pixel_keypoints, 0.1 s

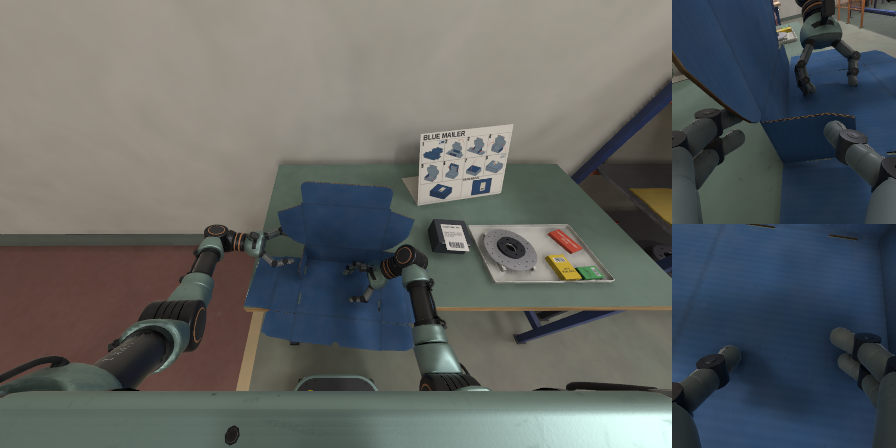R 51 208 758, -68 46 57, -9 -82 56, 77, tips 0 -45 145, 12 46 147, -12 53 146. L -150 83 756, 97 15 20, -6 91 -41, 65, tips 0 42 145, 12 -39 147, -12 -41 147. Base. Head 0 52. Camera 1544, 0 -62 -78

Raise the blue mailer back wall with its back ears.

R540577510516618506512572513t500497500i500502500m500494501 L423536517457559525461528504t500501500i500505500m500500500 B500500500 E499500
